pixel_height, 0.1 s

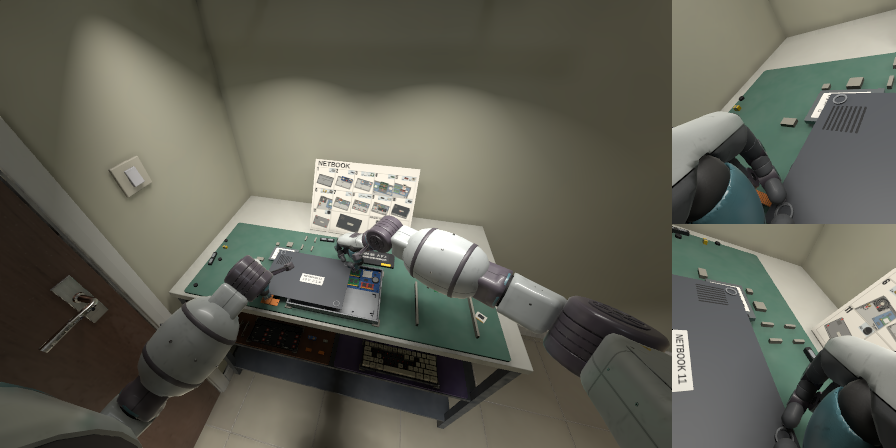R 40 690 576, -6 100 -3, -59 -1 81, 4, tips 24 40 133, 27 73 136, 9 56 78. L -240 690 467, 6 100 5, 58 1 -82, 4, tips 24 -40 133, 27 -73 136, 9 -56 79. Base. Head 13 41. Camera 722, 0 65 76, 100 0 0

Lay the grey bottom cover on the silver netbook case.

R346263032500500500501t500499500i500501500m500500501 L262288031500500500501t500501500i500499500m500500500 B500500500 E500500
